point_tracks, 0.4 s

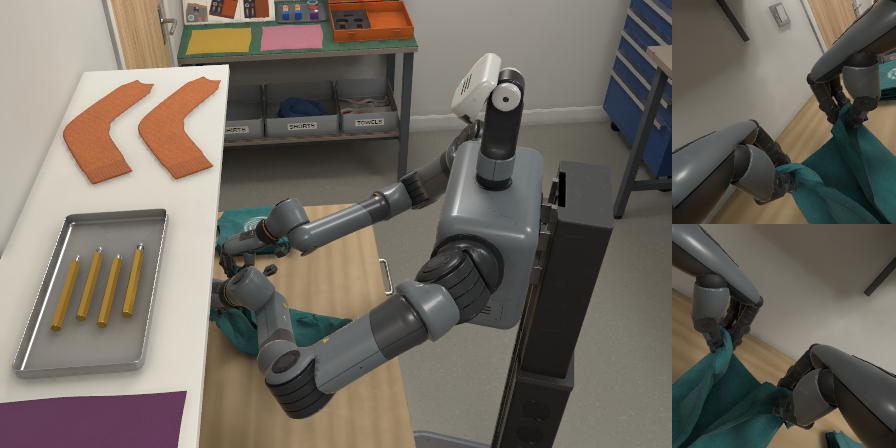R -249 126 1665, -20 80 57, -98 -19 -8, 2, tips 17 34 124, 24 53 126, 6 54 126, -13 49 122. L -283 200 1574, -13 65 75, 87 44 -23, 2, tips 17 -33 124, 24 -52 125, 6 -52 127, -13 -48 121. Base. Camera 1273, -2 -77 -64
0: (239.8, 235.8, 1.596)
1: (238.5, 274.9, 1.666)
2: (229.5, 273.2, 1.664)
3: (0.017, 0.034, 0.124)
4: (0.024, 0.053, 0.126)
5: (0.006, 0.054, 0.126)
6: (-0.013, 0.049, 0.122)
10: (213.3, 278.5, 1.484)
11: (217.8, 310.7, 1.572)
12: (209.9, 306.3, 1.577)
13: (0.017, -0.033, 0.124)
14: (0.024, -0.052, 0.125)
15: (0.006, -0.052, 0.127)
16: (-0.013, -0.048, 0.121)
base: (0.000, 0.000, 0.000)

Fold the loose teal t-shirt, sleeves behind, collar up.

0: (252.8, 231.9, 1.575)
1: (248.6, 271.0, 1.645)
2: (240.5, 269.4, 1.643)
3: (0.023, 0.075, 0.103)
4: (0.022, 0.028, 0.113)
5: (0.006, 0.038, 0.118)
6: (-0.013, 0.048, 0.121)
10: (227.3, 274.6, 1.464)
11: (228.7, 306.7, 1.553)
12: (221.5, 302.4, 1.557)
13: (0.023, -0.074, 0.104)
14: (0.022, -0.027, 0.112)
15: (0.006, -0.036, 0.118)
16: (-0.012, -0.049, 0.121)
